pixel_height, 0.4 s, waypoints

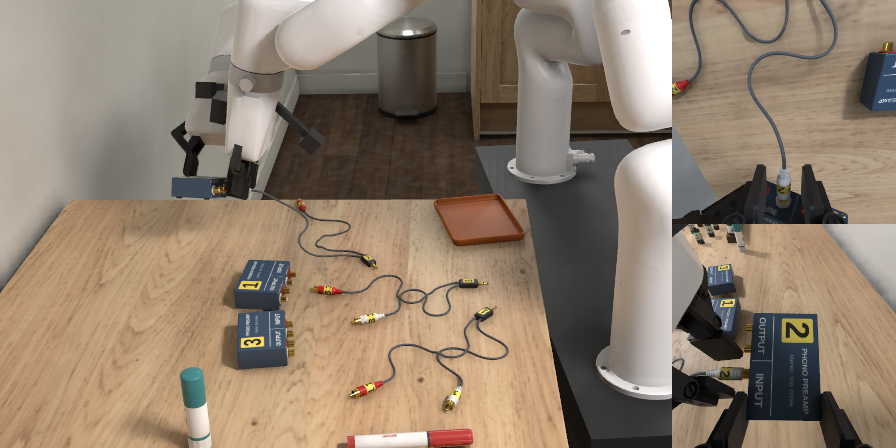R -213 612 1470, -16 65 -75, -98 0 21, 59. L -163 604 1414, -20 98 6, -21 1 -98, 30. Camera 718, -2 44 90, 100 4 0

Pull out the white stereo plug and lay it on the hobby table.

R212167107500500500489 L242176114499501500471
